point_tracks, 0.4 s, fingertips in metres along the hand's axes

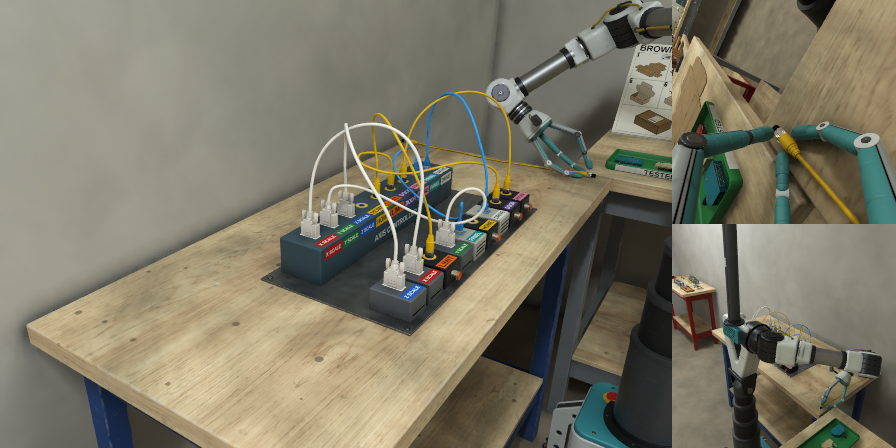R 638 -138 1563, 67 71 -18, -47 61 63, 24, tips 0 -19 200, 16 7 199, -17 8 199. Base. Camera 532, 0 -91 -41
0: (547.1, 137.8, 1.585)
1: (587.6, 164.0, 1.549)
2: (575.2, 175.3, 1.577)
3 thumb: (0.000, -0.019, 0.200)
4 index: (0.016, 0.007, 0.199)
5 middle: (-0.017, 0.008, 0.199)
base: (0.000, 0.000, 0.000)

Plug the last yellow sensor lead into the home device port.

0: (547.4, 138.7, 1.586)
1: (584.7, 167.9, 1.557)
2: (578.7, 173.3, 1.570)
4 index: (0.001, 0.001, 0.198)
5 middle: (-0.001, 0.002, 0.198)
